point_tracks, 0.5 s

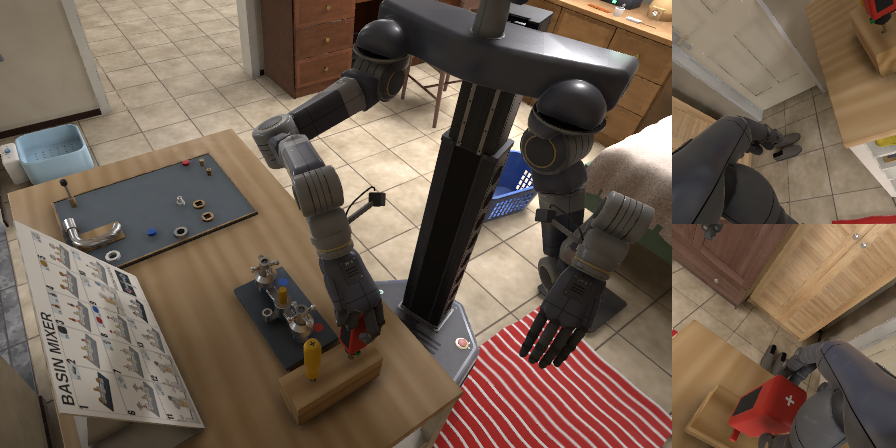R 34 161 770, -6 71 70, 55 61 -57, 55, tips 15 11 124, 23 81 125, 6 81 126, -10 41 64, -22 40 58. L 365 190 799, -5 72 69, 62 -52 58, 96, tips 15 12 123, 21 -106 124, 4 -106 125, -13 -107 122, -28 -104 102. Base. Camera 1693, 4 -72 -70
0: (362.3, 272.0, 0.686)
1: (342.5, 301.1, 0.791)
2: (367.9, 332.8, 0.748)
3: (0.015, 0.011, 0.124)
4: (0.023, 0.081, 0.125)
5: (0.006, 0.081, 0.126)
6: (-0.010, 0.041, 0.064)
7: (-0.022, 0.040, 0.058)
10: (566.3, 288.2, 0.716)
11: (550.4, 309.1, 0.833)
12: (527.1, 352.1, 0.765)
13: (0.015, 0.012, 0.123)
14: (0.021, -0.106, 0.124)
15: (0.004, -0.106, 0.125)
16: (-0.013, -0.107, 0.122)
17: (-0.028, -0.104, 0.102)
base: (0.000, 0.000, 0.000)

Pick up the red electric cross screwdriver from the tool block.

0: (363.2, 260.2, 0.669)
1: (343.0, 291.7, 0.774)
2: (368.8, 323.4, 0.731)
3: (0.015, 0.012, 0.124)
4: (0.023, 0.082, 0.125)
5: (0.006, 0.082, 0.126)
6: (-0.010, 0.040, 0.065)
7: (-0.021, 0.039, 0.059)
10: (566.2, 288.1, 0.716)
11: (550.3, 309.1, 0.833)
12: (527.0, 352.1, 0.765)
